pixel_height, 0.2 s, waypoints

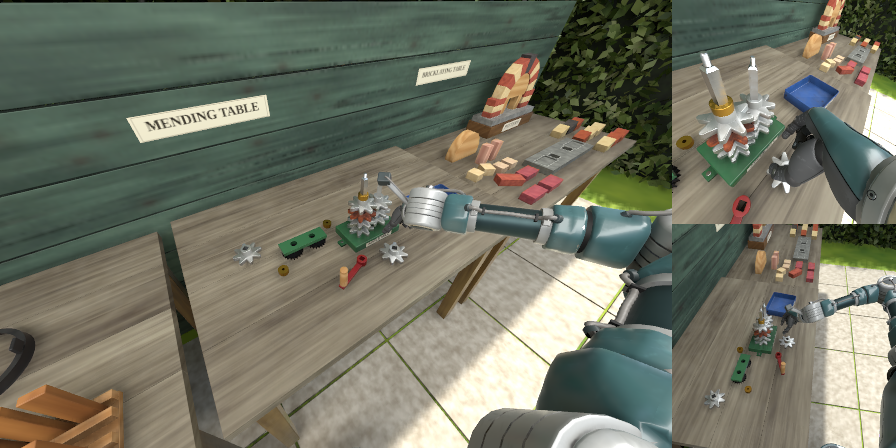R 154 460 500, -35 90 27, 61 0 79, 28, tips 15 17 124, 15 77 125, 6 44 74, -10 40 64, -22 40 57. Base. Head -23 42. Camera 576, 0 68 74, 100 0 0

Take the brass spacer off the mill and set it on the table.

R375201167500534499499t500500500i500500500m500500500r500500501l500500502 B500500500
